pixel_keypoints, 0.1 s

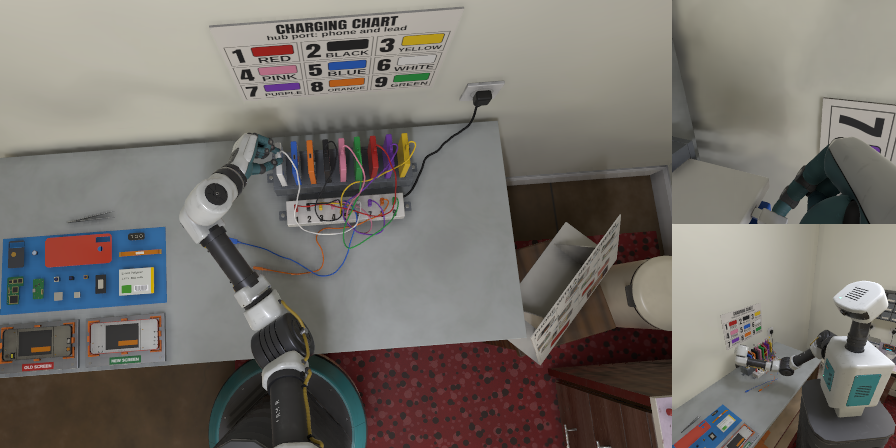R -131 -150 1123, 74 -7 67, -27 -94 20, 1, tips 16 35 125, 16 58 125, 7 45 63, -10 43 55, -22 42 50. Base. Camera 2091, -1 -17 -99

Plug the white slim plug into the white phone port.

R394398499443400500440391499t501514496i502486495m500500500r500500500l500500500
